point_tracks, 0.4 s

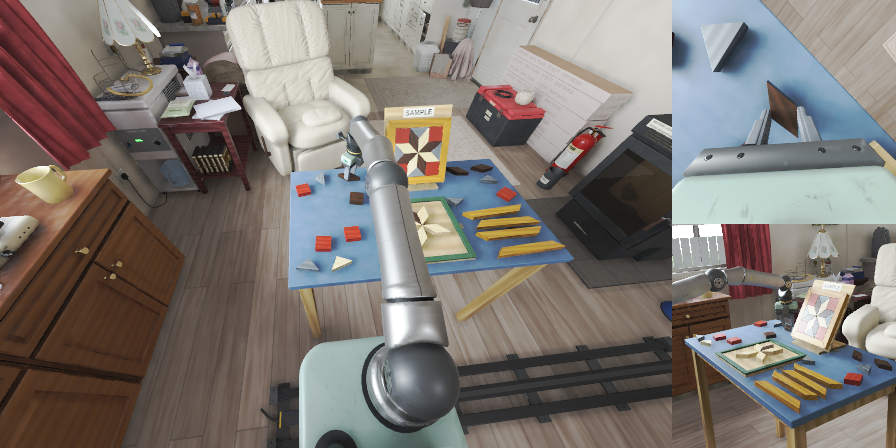R 60 -215 1002, -10 55 83, 61 -62 49, 37. Base. Camera 689, 0 -62 -78
0: (353.6, 150.2, 0.903)
1: (345.1, 176.4, 0.988)
2: (352.9, 169.5, 1.016)
base: (0.000, 0.000, 0.000)

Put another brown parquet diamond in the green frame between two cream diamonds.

0: (366.5, 149.6, 0.839)
1: (357.1, 178.1, 0.922)
2: (362.7, 170.6, 0.951)
